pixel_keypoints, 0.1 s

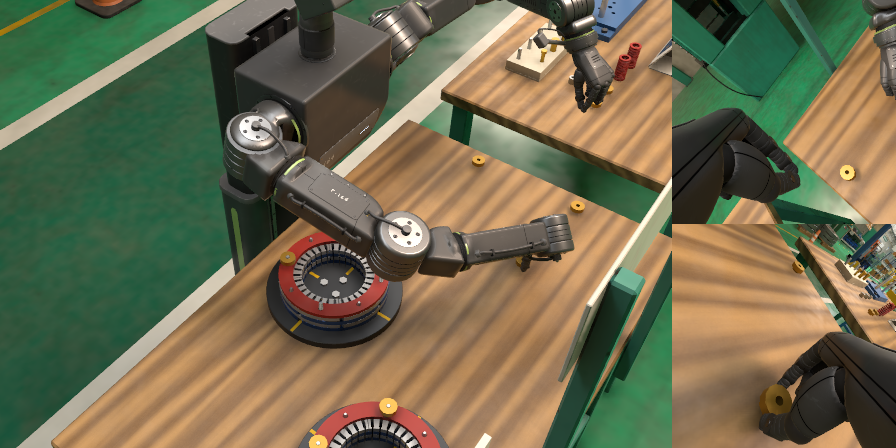R 382 71 1527, 1 69 73, 9 -72 68, 16, tips 12 18 105, 12 56 106, 5 37 62, -8 34 55, -18 33 50. L 501 -239 1513, 1 69 72, -58 -58 57, 0, tips 12 -35 104, 15 -44 106, 5 -37 57, -8 -34 51, -18 -34 46. Base. Camera 1172, -1 -69 -72

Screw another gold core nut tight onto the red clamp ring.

R695490500685556504684545497t502518495i503483494m500500497r500500497l500500498 L759247500741319500748326500t500497499i500503499m500500501r500500500l500500500
